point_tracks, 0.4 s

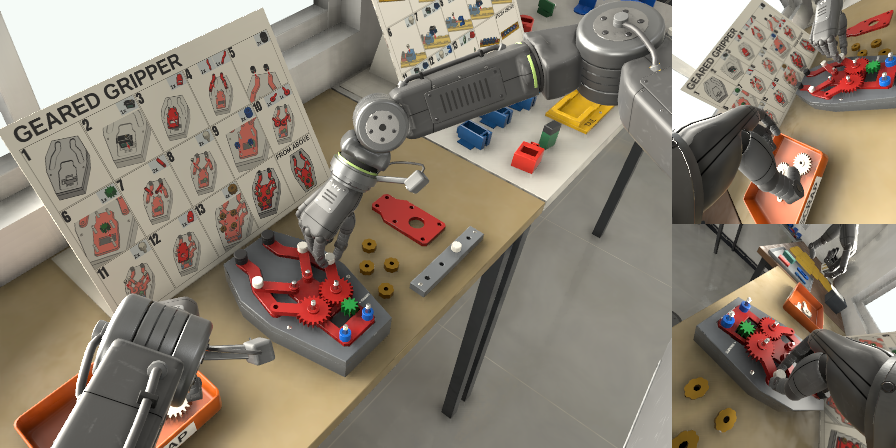R -9 46 841, -1 69 72, -73 49 -48, 3, tips 15 28 104, 13 50 105, 6 38 53, -8 36 47, -18 35 43. L -152 145 640, -2 69 72, 28 69 -66, 32, tips 13 -9 92, 13 -70 92, 5 -37 62, -8 -34 56, -18 -32 50. Base. Camera 701, 1 -69 -72
0: (329.1, 193.5, 0.754)
1: (334.7, 251.9, 0.846)
2: (322.7, 260.3, 0.836)
3: (0.015, 0.028, 0.104)
4: (0.013, 0.050, 0.105)
5: (0.006, 0.038, 0.053)
6: (-0.008, 0.036, 0.047)
7: (-0.018, 0.035, 0.043)
10: (171.6, 290.7, 0.553)
11: (194.6, 381.6, 0.622)
12: (188.5, 340.0, 0.657)
13: (0.013, -0.009, 0.092)
14: (0.013, -0.070, 0.092)
15: (0.005, -0.037, 0.062)
16: (-0.008, -0.034, 0.056)
17: (-0.018, -0.032, 0.050)
base: (0.000, 0.000, 0.000)

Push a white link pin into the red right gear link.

0: (329.4, 195.0, 0.757)
1: (335.7, 252.5, 0.850)
2: (322.3, 261.9, 0.838)
3: (0.015, 0.027, 0.104)
4: (0.013, 0.051, 0.105)
6: (-0.008, 0.035, 0.047)
10: (171.6, 290.2, 0.554)
11: (194.4, 381.1, 0.623)
12: (188.5, 339.8, 0.657)
16: (-0.009, -0.034, 0.056)
